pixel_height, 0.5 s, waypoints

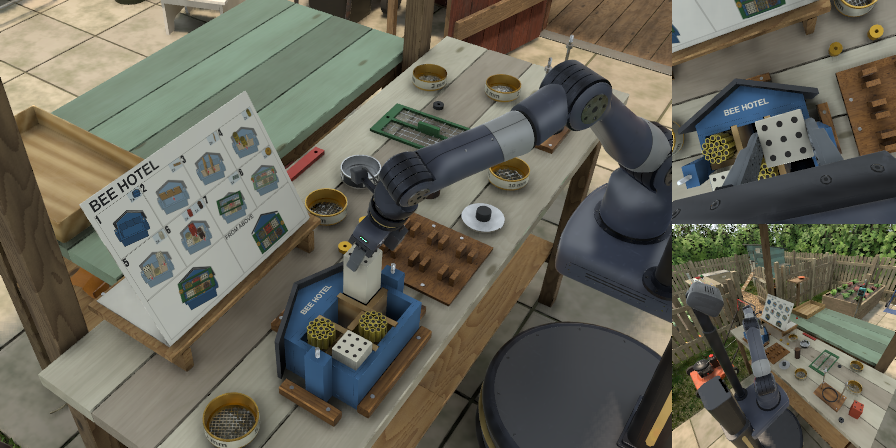R 49 951 962, -28 94 20, 57 0 82, 51. Base. Camera 1139, 0 67 74, 100 0 0

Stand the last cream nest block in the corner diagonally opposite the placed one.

R362264159500501500494
